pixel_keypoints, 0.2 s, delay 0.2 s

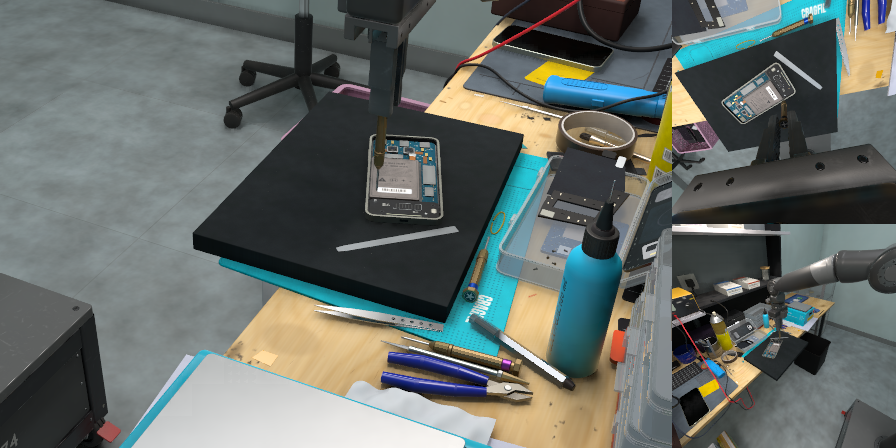R 45 -115 853, -4 82 58, -37 52 -77, 13. Camera 532, 4 -82 -57

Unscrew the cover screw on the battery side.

R557128499561308488531312510
